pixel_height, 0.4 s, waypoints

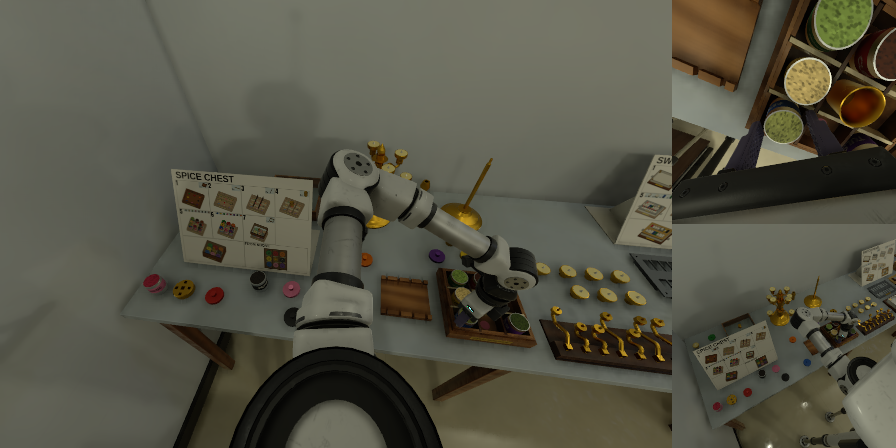R 342 636 253, -1 100 -1, 87 1 50, 56. Base. Head 0 48. Camera 696, 0 74 67, 100 0 0

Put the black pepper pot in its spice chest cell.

R458302111500499500500 B500500500 E501501
